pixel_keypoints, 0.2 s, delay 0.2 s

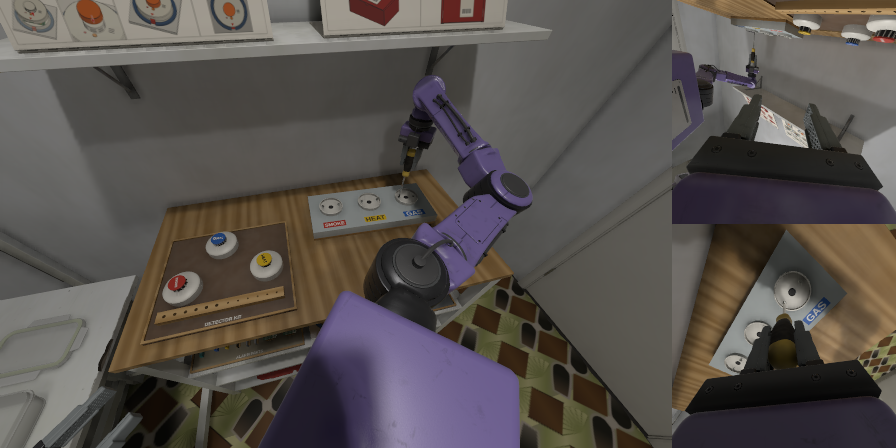R 247 -209 756, 0 65 76, 85 40 -34, 30. L -344 289 349, 46 -63 62, -89 -34 30, 60. Base. Head -62 49. Camera 646, 0 -66 -76

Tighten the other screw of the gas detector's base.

R582356503569403507575413495 L175899501
